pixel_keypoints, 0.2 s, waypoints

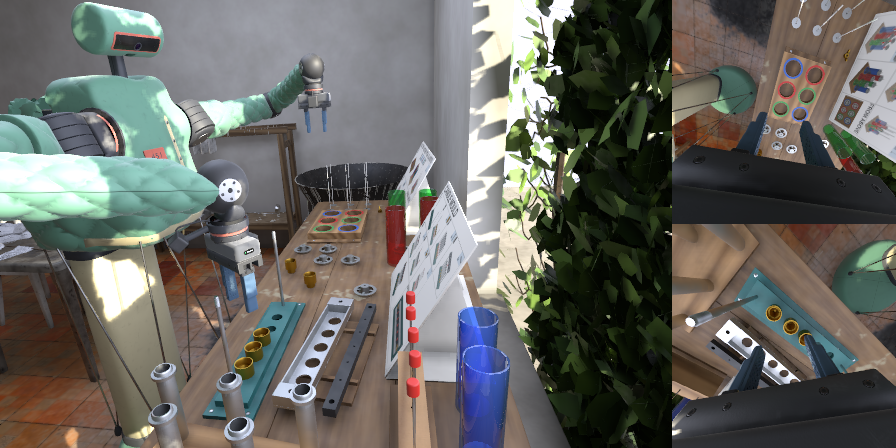R -171 135 722, 8 94 32, -69 -18 70, 56. L -69 -343 1439, 7 94 32, 99 -3 -12, 46. Camera 510, -7 -94 -32

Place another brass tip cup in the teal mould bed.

R406481551426580550405563546 L477305500489356500471358500
